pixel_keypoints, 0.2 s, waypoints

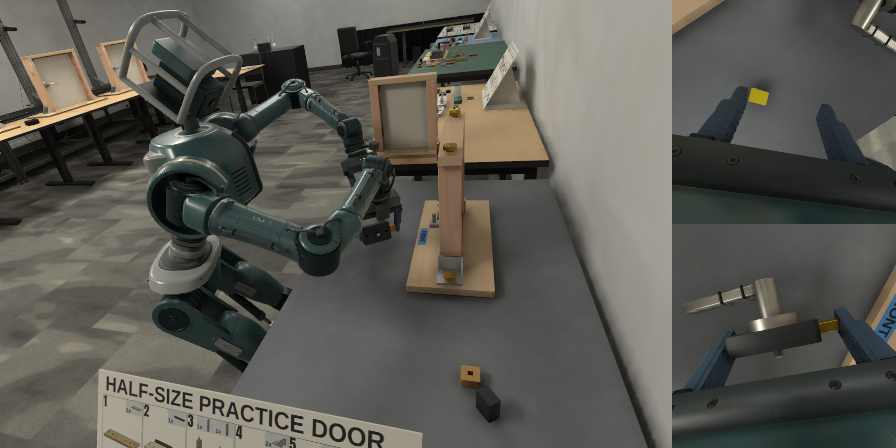R 120 20 1123, 9 75 65, 96 -25 15, 98. L 106 -98 1263, 31 94 11, -87 33 -36, 72. Base. Camera 1378, -14 -87 -48

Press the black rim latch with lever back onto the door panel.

R535441471524503479558479477 L509389486510449467536435476 B500500500
